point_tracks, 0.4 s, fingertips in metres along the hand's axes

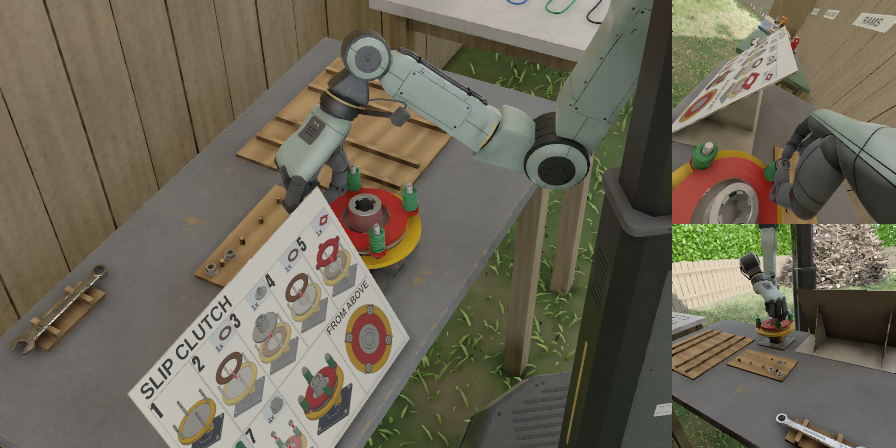R -32 -25 1488, 5 73 68, -80 43 -41, 7, tips 23 37 128, 25 72 131, 8 54 76, -14 51 68. Base. Camera 1149, -6 -72 -69
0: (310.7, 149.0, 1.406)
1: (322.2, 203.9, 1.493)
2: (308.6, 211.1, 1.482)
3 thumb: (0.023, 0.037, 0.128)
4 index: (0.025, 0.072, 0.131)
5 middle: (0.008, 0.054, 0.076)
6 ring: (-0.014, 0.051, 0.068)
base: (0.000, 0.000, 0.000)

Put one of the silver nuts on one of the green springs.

0: (310.7, 148.8, 1.405)
1: (323.1, 203.2, 1.493)
2: (307.6, 211.4, 1.480)
3 thumb: (0.022, 0.033, 0.128)
4 index: (0.024, 0.077, 0.131)
5 middle: (0.008, 0.053, 0.078)
6 ring: (-0.014, 0.050, 0.069)
